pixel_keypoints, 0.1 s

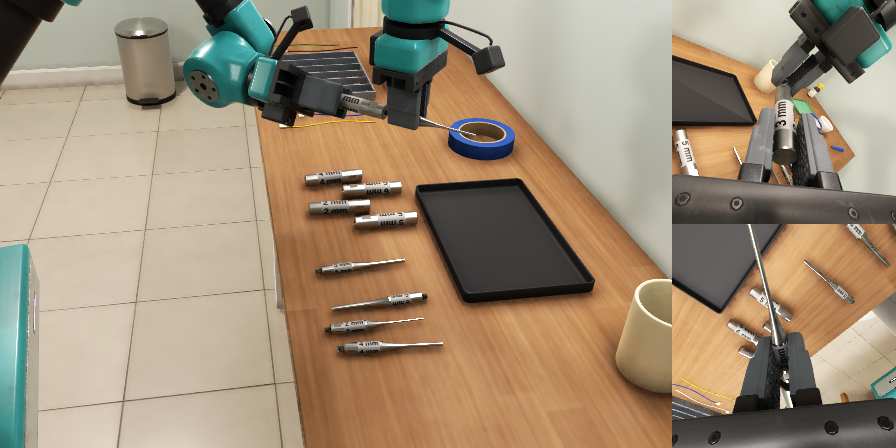R 87 -135 817, -1 82 57, -51 49 -71, 11. L -1 -160 863, 86 29 -41, -42 -5 -91, 18. Camera 545, 1 -83 -56

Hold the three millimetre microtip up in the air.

R578188499574330495567339504 L422286501492314506502314496
